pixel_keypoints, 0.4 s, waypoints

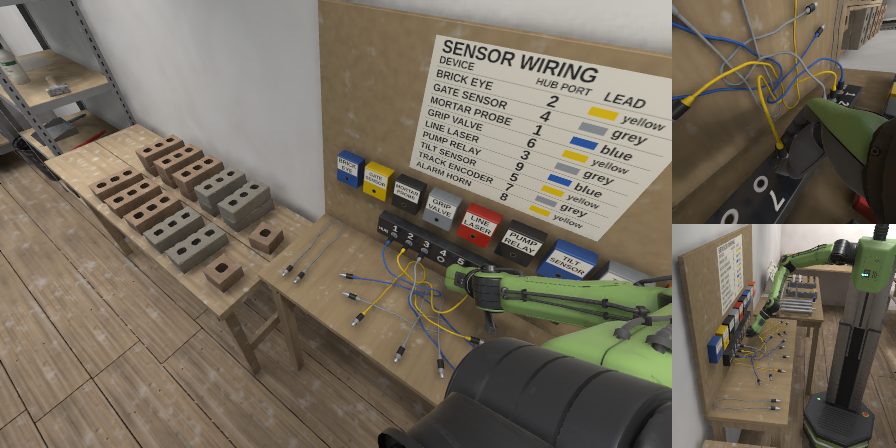R 358 154 814, 68 10 73, -72 -10 68, 17, tips 15 24 124, 16 69 126, 7 43 67, -10 42 61. Base. Head -34 46. Camera 1624, 0 -70 -72

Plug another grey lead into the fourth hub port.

R612589479636590483625586477t500501501i499499500m500499506r500499505 B500500500
